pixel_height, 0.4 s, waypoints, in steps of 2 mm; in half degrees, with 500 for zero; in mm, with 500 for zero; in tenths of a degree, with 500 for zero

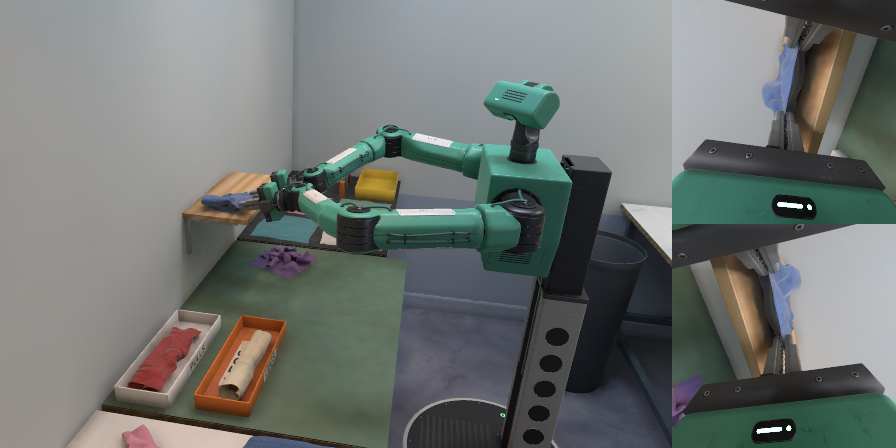R -240 624 1670, -96 27 5, -27 -96 6, 4. L -258 625 1572, -92 27 29, 27 96 -5, 2. Base. Camera 1754, 2 39 92, 100 -5 0

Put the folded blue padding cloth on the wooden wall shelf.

R254195562500500500501 L243206562500500500501 B500500500
